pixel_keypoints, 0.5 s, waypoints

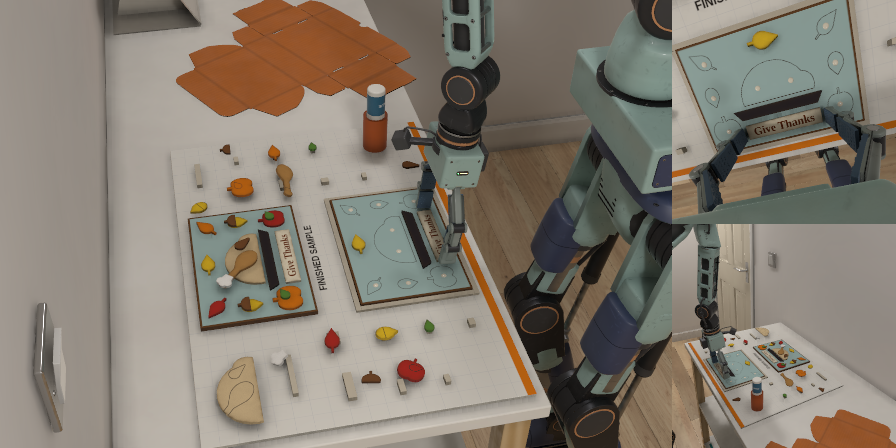R 159 11 1488, -11 76 64, -20 -65 74, 126. Base. Camera 1018, -1 -75 -66

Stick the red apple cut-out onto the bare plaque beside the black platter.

R611405491610540491586453492 B500500500
